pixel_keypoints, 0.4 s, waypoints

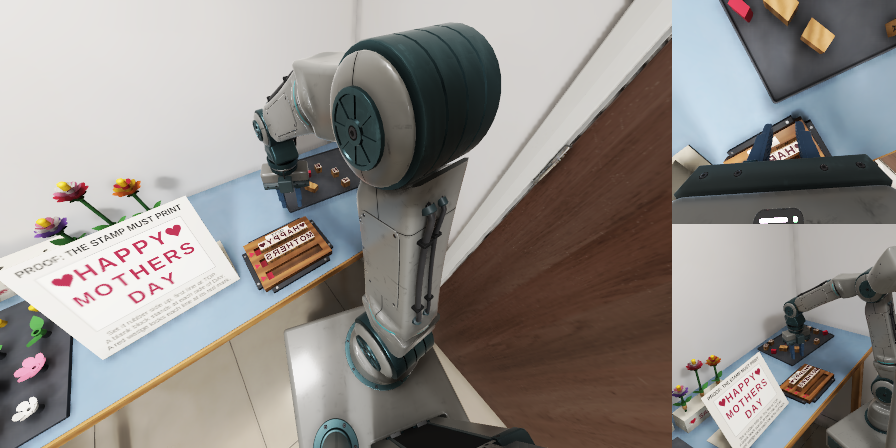R -124 -61 630, 0 62 78, 99 -10 8, 32. Camera 531, 0 -62 -79

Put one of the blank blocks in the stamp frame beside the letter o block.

R464382600462439573474428600
